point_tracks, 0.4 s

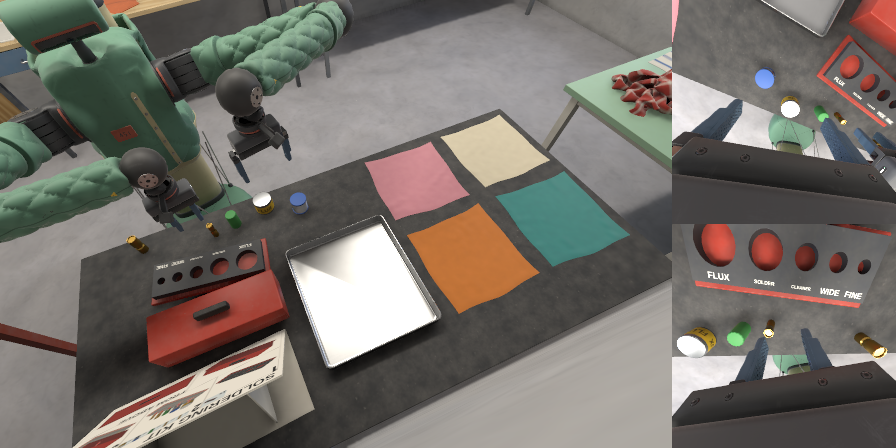R -394 -8 849, 7 53 84, -82 51 -25, 47. L -173 -146 793, 7 53 84, -82 51 -25, 110. Base. Camera 805, -8 -53 -84
0: (165.1, 192.8, 0.748)
1: (200.0, 214.0, 0.858)
2: (176.6, 226.6, 0.841)
10: (251.9, 127.4, 0.691)
11: (242.8, 177.3, 0.776)
12: (288.2, 153.2, 0.809)
base: (0.000, 0.000, 0.000)

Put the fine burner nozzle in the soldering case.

0: (182.6, 192.2, 0.789)
1: (213.5, 212.7, 0.898)
2: (192.5, 224.2, 0.882)
10: (251.7, 127.3, 0.691)
11: (242.7, 177.3, 0.776)
12: (288.1, 153.1, 0.809)
